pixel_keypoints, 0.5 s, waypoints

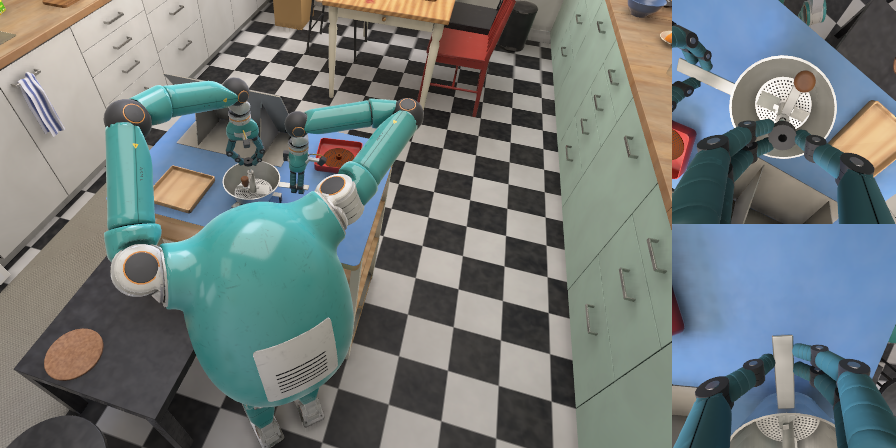R -116 -122 1346, -4 65 76, -13 75 -65, 17, tips 0 -18 145, 12 17 145, -12 17 146. L -270 -196 1294, -2 65 76, -96 19 -19, 20, tips 0 19 145, 12 -18 146, -12 -18 146. Base. Camera 1031, 3 -65 -76

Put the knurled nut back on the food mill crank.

R462398500464437496462445503t500512496i500490496m500492497 L407365514409413514417411512t500484494i500511496m500512495 B500500500
